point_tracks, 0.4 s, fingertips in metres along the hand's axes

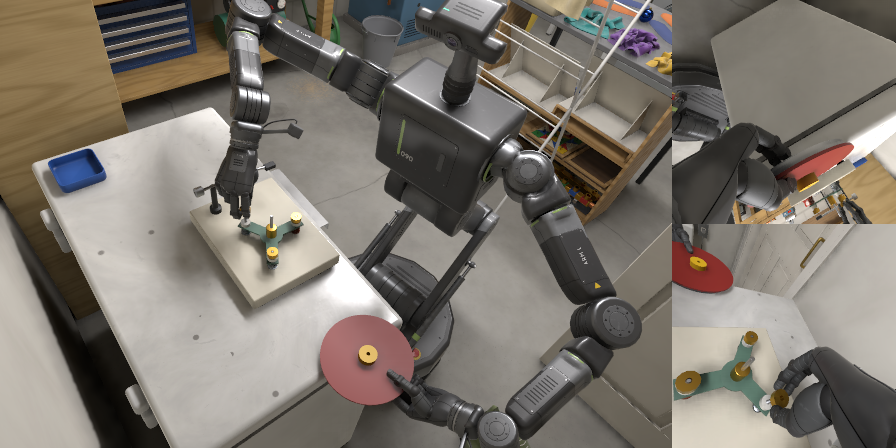R -199 -36 1045, -10 65 76, -18 74 -65, 17, tips 14 30 125, 24 62 126, 6 63 125, -10 43 56, -22 42 51. L 108 306 946, -72 -68 16, 28 -50 -82, 10, tips 15 -35 124, 25 -60 125, 6 -60 125, -10 -43 56, -22 -41 51. Base. Camera 1756, 10 -65 -75
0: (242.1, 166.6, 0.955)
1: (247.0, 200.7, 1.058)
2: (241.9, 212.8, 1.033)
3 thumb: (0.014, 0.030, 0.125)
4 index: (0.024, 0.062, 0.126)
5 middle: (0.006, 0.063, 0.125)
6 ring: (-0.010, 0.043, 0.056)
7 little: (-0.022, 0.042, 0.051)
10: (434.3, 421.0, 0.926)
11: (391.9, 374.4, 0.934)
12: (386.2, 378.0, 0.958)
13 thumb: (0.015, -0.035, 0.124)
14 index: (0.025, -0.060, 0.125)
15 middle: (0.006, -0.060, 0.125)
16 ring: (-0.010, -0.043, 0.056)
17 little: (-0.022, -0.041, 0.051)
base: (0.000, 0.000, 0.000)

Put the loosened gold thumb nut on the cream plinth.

0: (251.4, 161.6, 0.963)
1: (257.2, 199.7, 1.059)
2: (248.8, 203.8, 1.048)
3 thumb: (0.016, 0.042, 0.122)
4 index: (0.024, 0.058, 0.125)
5 middle: (0.006, 0.056, 0.122)
7 little: (-0.022, 0.042, 0.052)
10: (434.1, 420.6, 0.927)
11: (391.0, 374.5, 0.937)
12: (387.2, 376.8, 0.953)
13 thumb: (0.022, -0.080, 0.096)
14 index: (0.018, -0.030, 0.109)
15 middle: (0.005, -0.034, 0.109)
16 ring: (-0.010, -0.044, 0.056)
17 little: (-0.021, -0.041, 0.052)
